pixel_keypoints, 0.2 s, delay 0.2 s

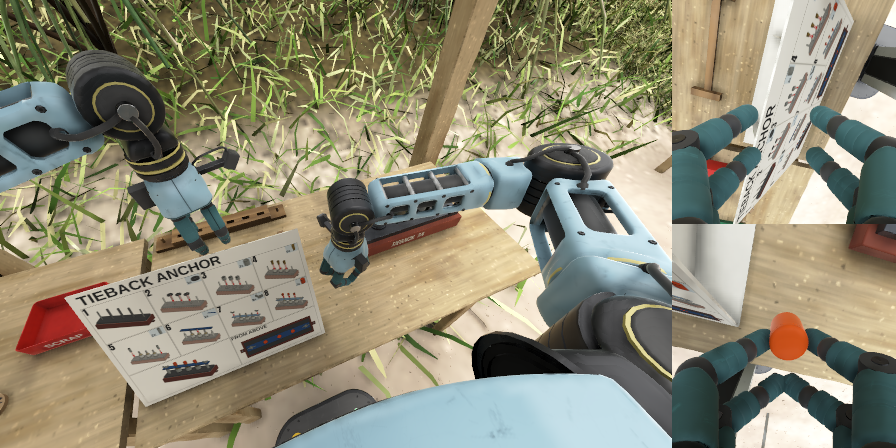R 19 112 550, -1 63 78, 80 -46 39, 18, tips 19 -14 130, 19 20 132, -19 5 127, -19 -6 127. L -216 14 412, 0 63 77, 61 61 -50, 37, tips 18 26 131, 19 -27 131, -19 -26 131, -19 26 131. Base. Camera 675, 0 -64 -77

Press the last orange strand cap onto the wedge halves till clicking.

R558466595545520585552514574t500520491i500468484m500483490r500517490 L335427500379529497366494503t500500500i500500500m500500500r500500500 B500500500
